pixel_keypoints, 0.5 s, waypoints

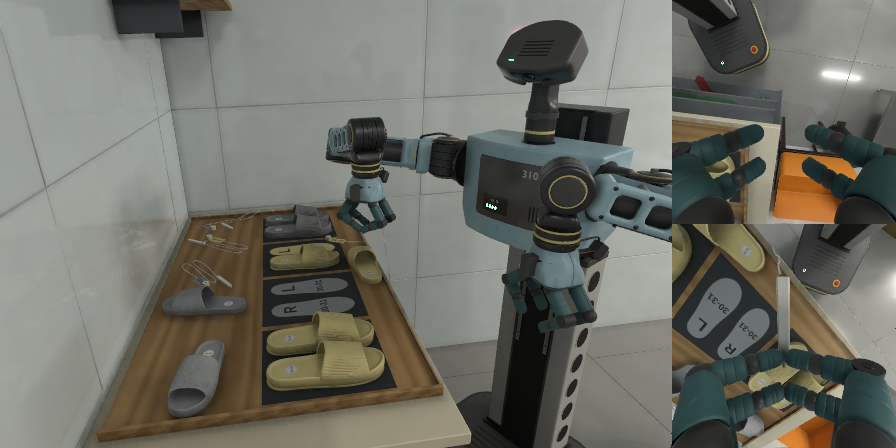R 66 21 990, 3 93 37, 83 19 -53, 1, tips 19 -8 108, 19 8 109, -19 7 108, -19 -6 108. L 313 152 677, 3 93 37, 27 35 -90, 34, tips 19 25 110, 19 -25 109, -19 -25 109, -19 25 110. Base. Camera 599, -3 -93 -37

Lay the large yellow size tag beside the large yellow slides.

R527435502525511500530514504t500502499i500497498m500499499r500501499 L713540503712660505690633499t500501500i500499500m500500501r500501500 B487434376
